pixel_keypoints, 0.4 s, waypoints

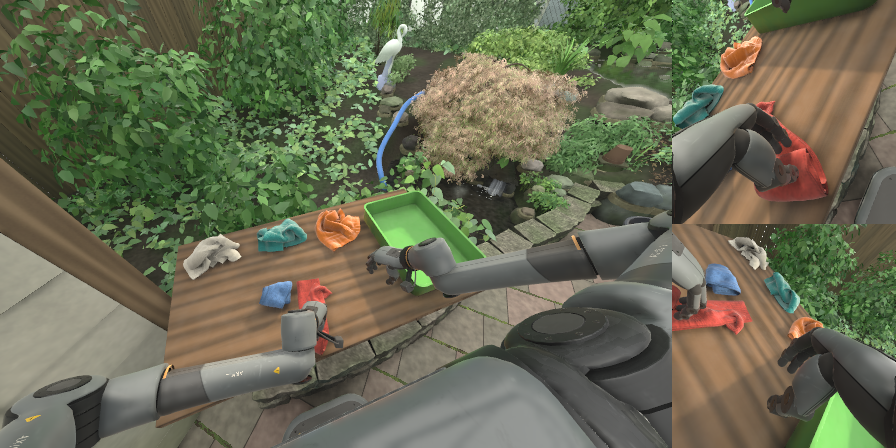R 141 159 702, 0 69 73, -70 -52 49, 44, tips 16 17 123, 26 77 125, 6 77 125, -15 78 121. L -54 316 675, -3 80 60, -15 59 -79, 27, tips 17 -25 124, 25 -69 125, 6 -69 125, -15 -69 121. Base. Camera 746, 0 -68 -73

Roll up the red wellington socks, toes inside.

R550540500553585497535564503t500500500i500500500m500500500r500500500 L477645449480666510482645485t500499500i500500500m500501500r500500500 B500500500
